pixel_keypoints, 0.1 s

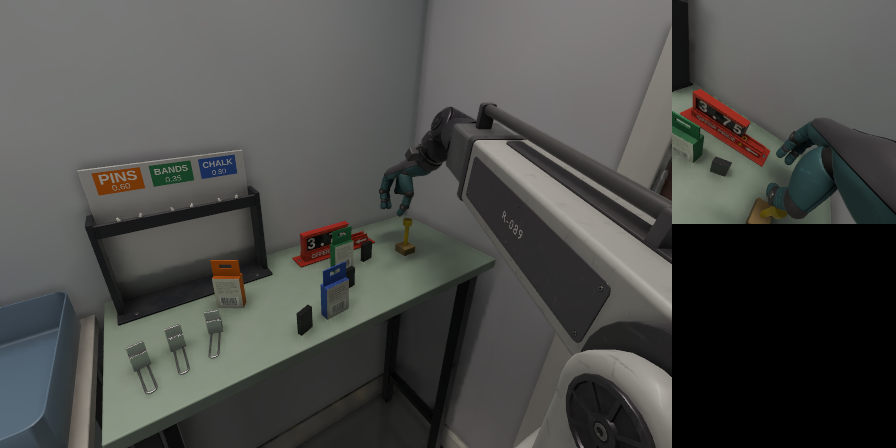R 140 -41 792, -11 93 36, -53 -36 77, 35, tips 15 23 122, 24 73 123, 6 72 123, -8 31 78, -19 33 70. Base. Camera 424, -1 -90 -43

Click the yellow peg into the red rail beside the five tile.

R575395475578475479561463488t500500500i500500499m500499500r500500500l501500500 B500500500
